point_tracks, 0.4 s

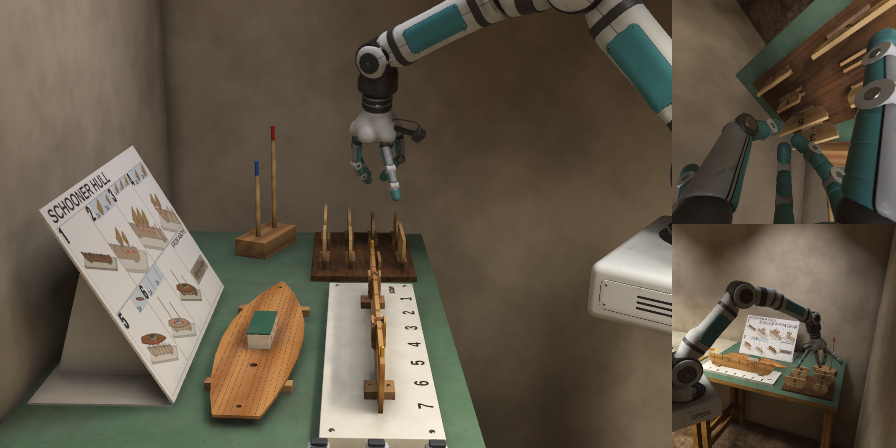R 80 -101 1588, 0 85 53, -100 0 0, 19, tips 0 -18 146, 113 -37 129, 10 14 146, -10 14 146, -113 -37 129. Base. Camera 517, 1 -96 -28
0: (375.5, 120.3, 1.524)
1: (383.1, 173.7, 1.588)
2: (364.4, 173.7, 1.588)
3: (0.000, -0.018, 0.146)
4: (0.113, -0.037, 0.129)
5: (0.010, 0.014, 0.146)
6: (-0.010, 0.014, 0.146)
7: (-0.113, -0.037, 0.129)
base: (0.000, 0.000, 0.000)

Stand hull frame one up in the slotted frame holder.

0: (375.2, 134.5, 1.532)
1: (382.8, 187.1, 1.596)
2: (364.1, 187.1, 1.596)
4: (0.113, -0.036, 0.129)
5: (0.010, 0.014, 0.147)
6: (-0.011, 0.014, 0.147)
7: (-0.113, -0.036, 0.129)
